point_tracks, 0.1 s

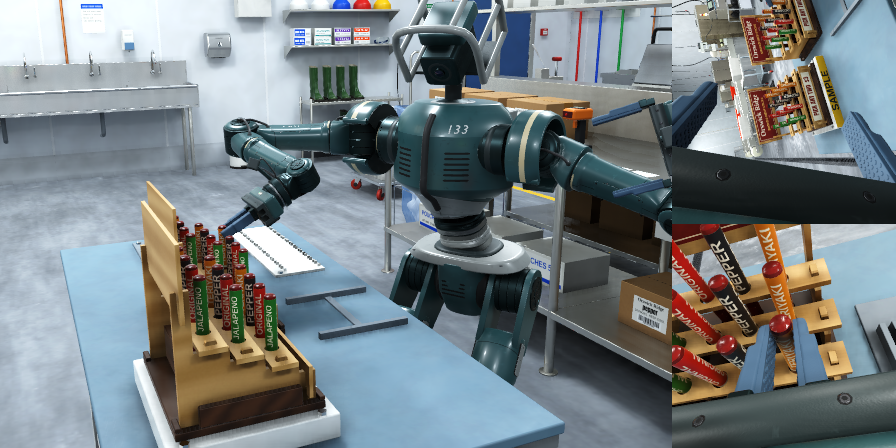R -235 16 1518, -78 59 -20, -40 -23 89, 17. L 438 -108 1135, -88 26 39, 24 97 -10, 110. Base. Camera 567, -2 -97 -26
0: (270.1, 197.8, 1.542)
1: (227.3, 232.5, 1.502)
2: (222.8, 228.3, 1.535)
10: (690.6, 132.2, 1.088)
11: (621.0, 194.7, 1.128)
12: (598.2, 116.9, 1.141)
base: (0.000, 0.000, 0.000)

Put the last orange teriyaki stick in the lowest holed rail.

0: (270.3, 202.4, 1.545)
1: (227.4, 237.0, 1.507)
2: (223.3, 233.2, 1.536)
10: (690.7, 132.3, 1.087)
11: (621.0, 194.8, 1.128)
12: (598.3, 116.9, 1.141)
